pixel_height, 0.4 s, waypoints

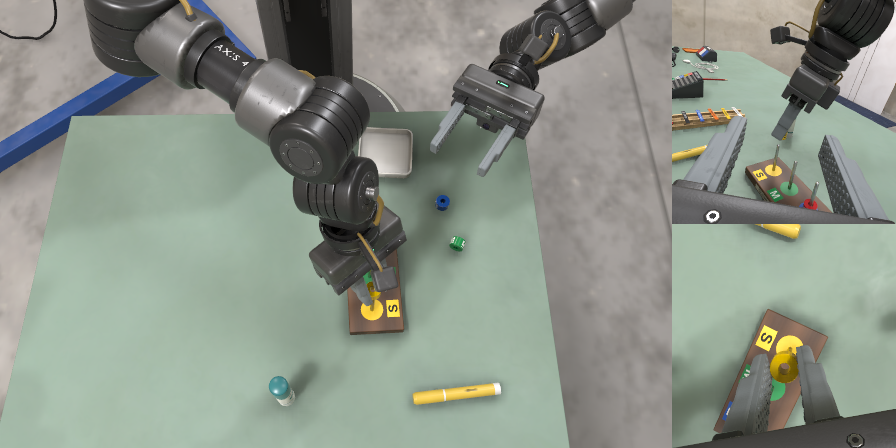R 22 765 258, 20 95 -23, -77 0 -64, 21. L 138 676 410, -56 3 -83, -83 5 56, 58. Camera 879, -3 91 42, 100 4 0

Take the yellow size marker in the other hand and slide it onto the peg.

R372290104500500500495 L460153203
